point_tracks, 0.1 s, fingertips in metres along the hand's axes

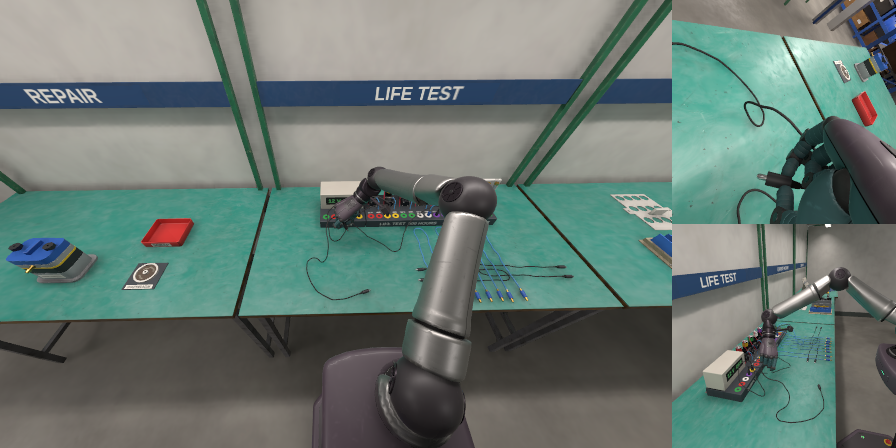R 31 8 884, -10 54 84, -88 35 -33, 1, tips 15 35 106, 19 58 107, 6 45 63, -11 43 56, -22 42 51. Base. Camera 786, 0 -67 -74
0: (347.4, 206.9, 0.784)
1: (345.2, 224.1, 0.888)
2: (340.5, 226.0, 0.880)
3 thumb: (0.015, 0.035, 0.106)
4 index: (0.019, 0.058, 0.107)
5 middle: (0.006, 0.045, 0.063)
6 ring: (-0.011, 0.043, 0.056)
7 little: (-0.022, 0.042, 0.051)
base: (0.000, 0.000, 0.000)

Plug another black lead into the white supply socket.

0: (347.7, 208.4, 0.781)
1: (345.4, 223.0, 0.890)
2: (340.6, 224.1, 0.885)
3 thumb: (0.016, 0.040, 0.103)
4 index: (0.019, 0.052, 0.104)
6 ring: (-0.011, 0.043, 0.055)
